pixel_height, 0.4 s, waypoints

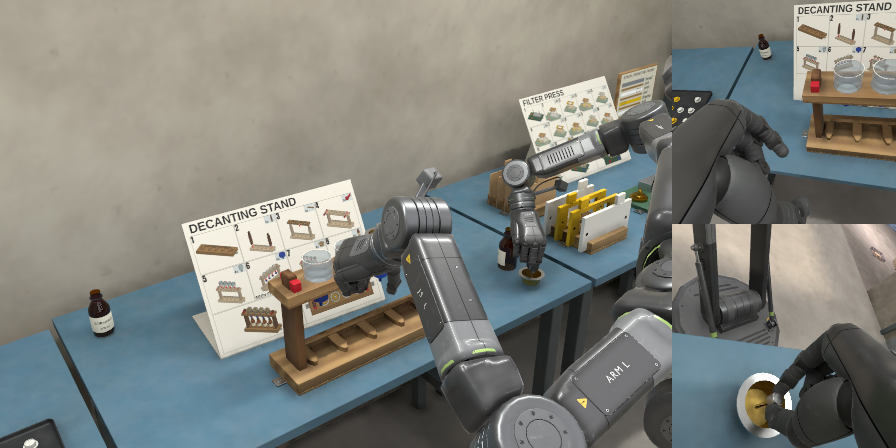R 438 856 1419, 0 100 0, 6 0 -100, 1, tips 15 34 124, 16 56 125, 7 44 71, -10 40 62, -21 39 56. L 34 563 896, 19 91 38, 89 0 -45, 26, tips 15 -18 124, 15 -75 126, 6 -43 74, -10 -41 66, -22 -39 59. Base. Camera 910, -2 45 89, 100 4 0

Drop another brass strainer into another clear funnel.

R523244124500501500499t502513496i502487495m500500496r500500496l500500497 L372283348500500500499t500500500i501500500m500500500r500500500l500500500 B500500500
